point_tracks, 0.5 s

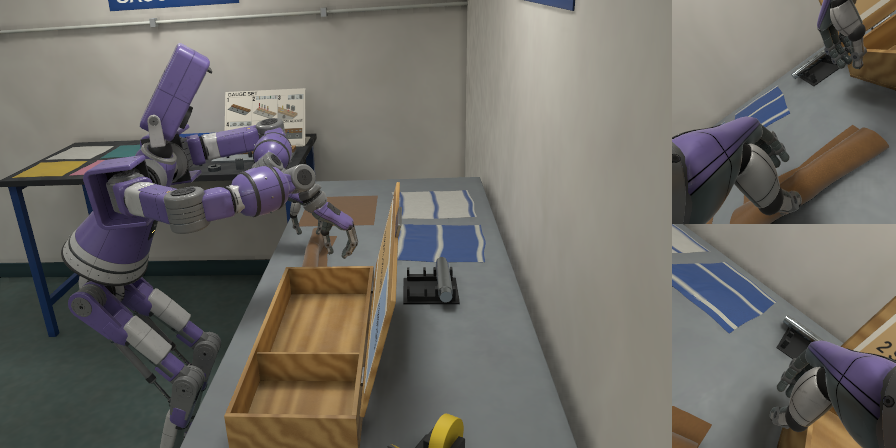R 6 69 1633, -3 93 38, 99 7 -9, 22, tips 15 28 124, 21 65 125, 4 65 126, -13 66 122. L -81 18 1842, 9 93 35, -99 4 13, 42, tips 15 -18 124, 21 -75 125, 4 -76 125, -13 -76 122. Base. Camera 1628, -6 -93 -37
0: (338.4, 206.5, 1.588)
1: (329.2, 248.4, 1.635)
2: (345.0, 249.5, 1.631)
3: (0.015, 0.028, 0.124)
4: (0.021, 0.065, 0.125)
5: (0.004, 0.065, 0.126)
6: (-0.013, 0.066, 0.122)
10: (303.8, 190.6, 1.800)
11: (297.7, 229.4, 1.846)
12: (318.3, 228.5, 1.837)
13: (0.015, -0.018, 0.124)
14: (0.021, -0.075, 0.125)
15: (0.004, -0.076, 0.125)
16: (-0.013, -0.076, 0.122)
base: (0.000, 0.000, 0.000)

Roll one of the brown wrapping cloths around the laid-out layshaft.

0: (338.5, 206.8, 1.588)
1: (329.2, 248.7, 1.635)
2: (345.0, 249.8, 1.632)
3: (0.015, 0.027, 0.124)
6: (-0.013, 0.066, 0.121)
10: (291.2, 193.2, 1.811)
11: (292.3, 233.2, 1.850)
12: (312.3, 228.8, 1.838)
13: (0.016, -0.018, 0.124)
